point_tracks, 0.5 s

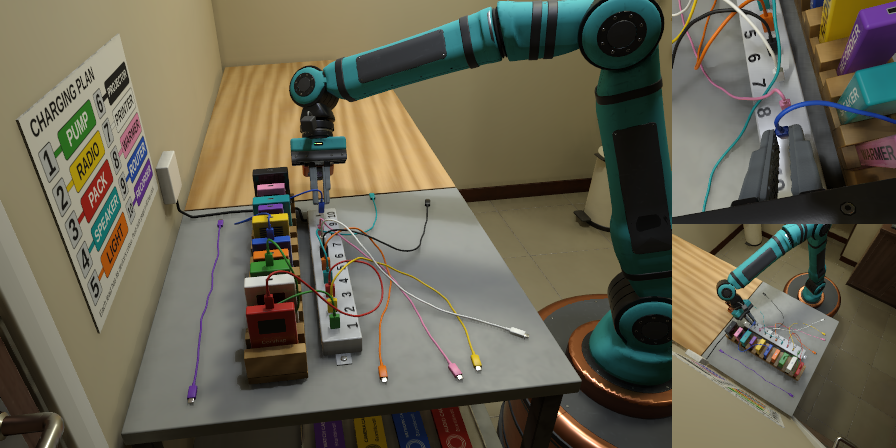R -30 -52 1049, 6 100 -8, -100 5 -7, 11. Base. Camera 1399, -4 -85 -53
0: (316.8, 139.0, 1.058)
1: (327.7, 197.0, 1.050)
2: (312.5, 197.7, 1.048)
base: (0.000, 0.000, 0.000)

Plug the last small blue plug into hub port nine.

0: (320.3, 145.9, 1.067)
1: (328.6, 203.6, 1.058)
2: (318.8, 204.1, 1.056)
